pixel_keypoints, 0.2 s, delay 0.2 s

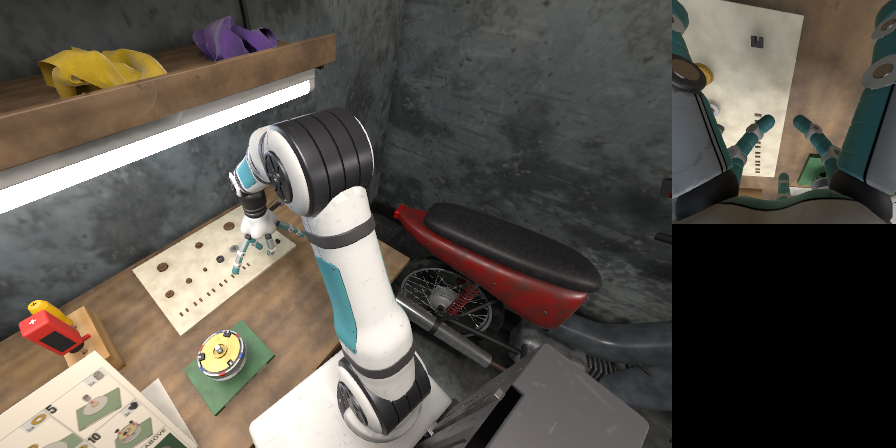R -217 72 832, 0 71 71, 5 71 -71, 155, tips 0 -118 127, 112 -36 129, 12 17 147, -69 95 130, -19 -6 147. Base. Camera 731, 0 -70 -71

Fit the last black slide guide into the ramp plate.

R433472590445483579432543585t500500500i500500501m500500500r501500501l500500500
